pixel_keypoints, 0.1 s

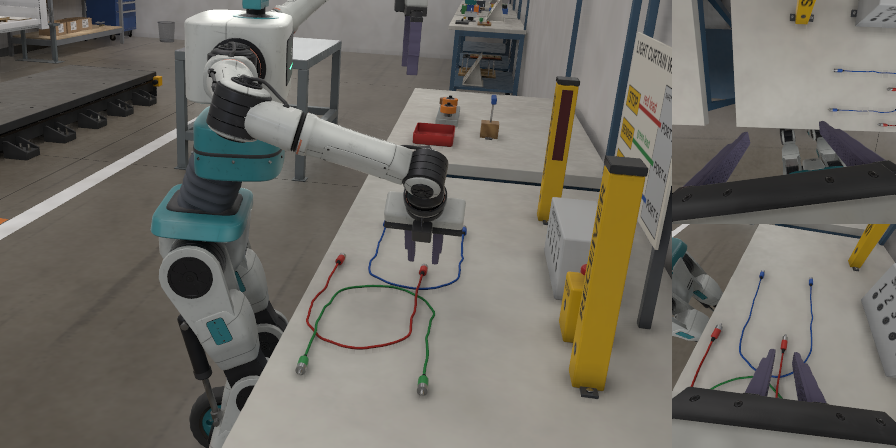R 160 55 1370, 9 51 85, 98 12 -17, 32. L 174 -376 1785, -5 94 34, 0 34 -94, 128. Base. Camera 573, 5 -94 -34

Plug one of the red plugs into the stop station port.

R586496503572544502600549502 L576185500
